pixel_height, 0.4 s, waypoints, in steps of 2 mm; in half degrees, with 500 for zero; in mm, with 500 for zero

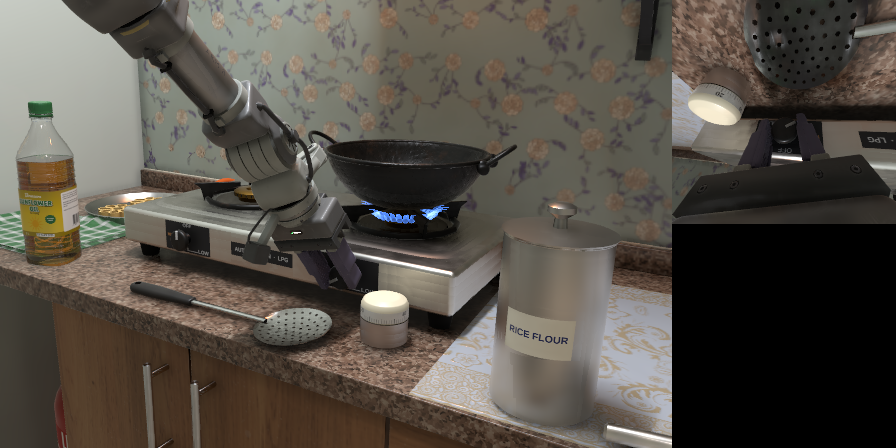R 9 298 815, 43 84 33, -83 22 52, 36. Camera 1201, 0 26 96, 100 -2 0

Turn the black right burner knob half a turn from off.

R338277450471498454466
